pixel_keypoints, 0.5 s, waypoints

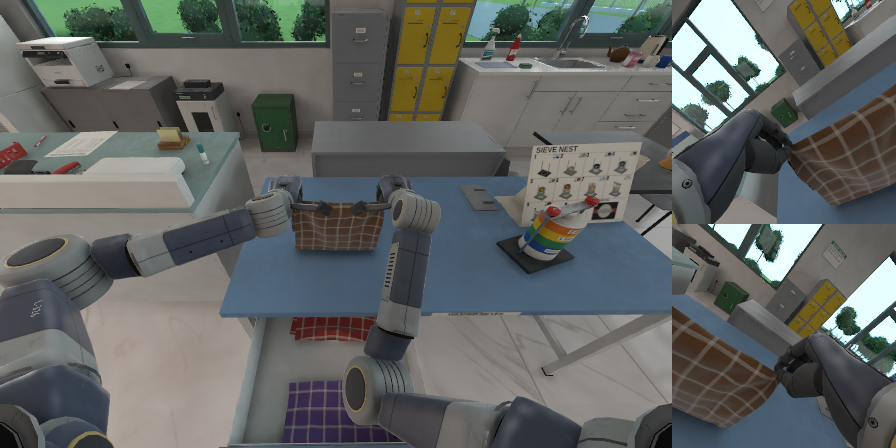R 129 -61 680, 0 31 95, 0 -95 31, 0, tips 18 51 120, 24 58 126, 4 50 123, -13 49 122, -28 51 109. L -107 -61 679, 0 31 95, 0 95 -31, 0, tips 17 -49 121, 21 -59 127, 5 -51 124, -13 -50 121, -28 -51 110. Base. Head 0 44. Camera 1478, 0 -72 -70

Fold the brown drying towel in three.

R557468455547500462547490462t502524485i496477489m500495497r500500500l500500500 L451468454458500462459490462t503474484i499524489m500506497r500500500l500500500 B500500500
